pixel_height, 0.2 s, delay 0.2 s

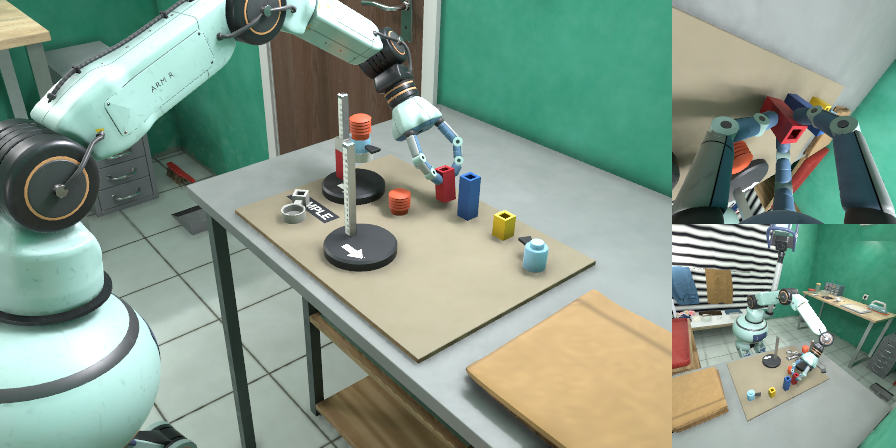R 174 571 1111, 42 76 -50, 35 -65 -68, 22, tips 0 -16 145, 19 10 145, -18 9 146. Base. Camera 639, -2 52 86, 100 3 0

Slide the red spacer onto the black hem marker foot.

R429145138502498501485t500514493i478489487m524489486
